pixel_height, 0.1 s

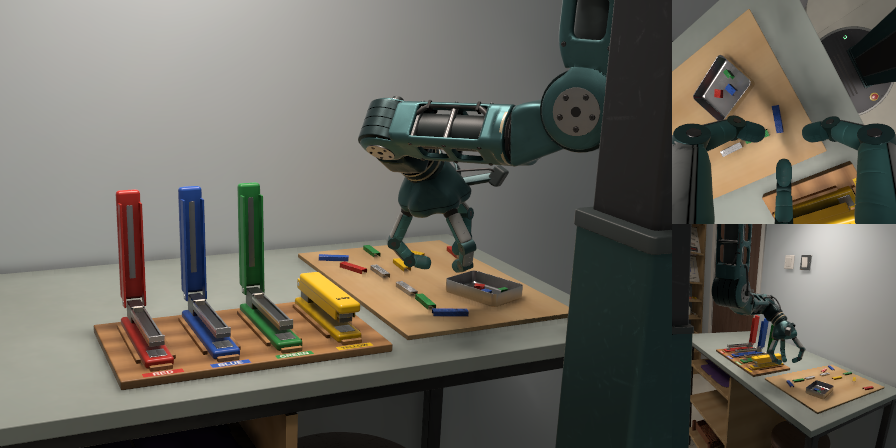R 170 381 1254, 25 96 12, -57 25 -78, 46, tips 0 -32 136, 27 16 137, -27 15 137. Base. Camera 473, 1 25 97, 100 -3 0

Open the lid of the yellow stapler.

R424273093496471510499t500500501i500500500m500500500 B500500500
